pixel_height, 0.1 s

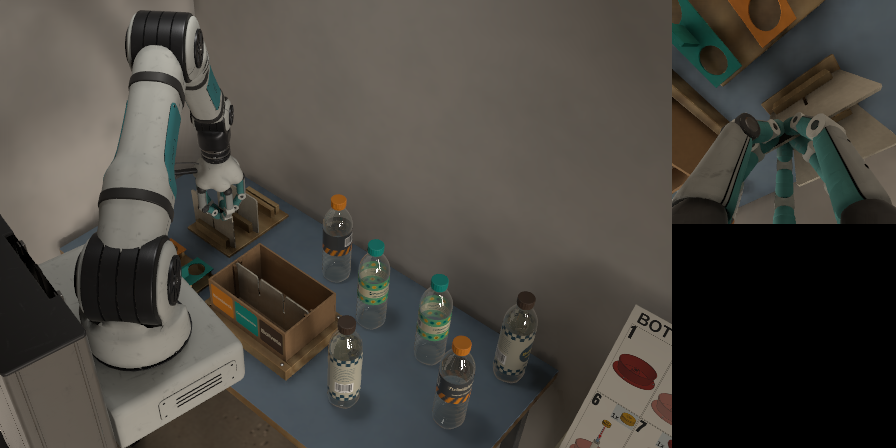R -220 1188 1352, 0 100 0, 66 0 75, 9, tips 0 -11 145, 12 -5 146, 8 11 146, -7 11 146, -12 -5 145. Base. Camera 1294, 2 67 74, 100 -2 0

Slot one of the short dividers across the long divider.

R220208110500500500491t500500500i498502499m499498499r502497499l501502499
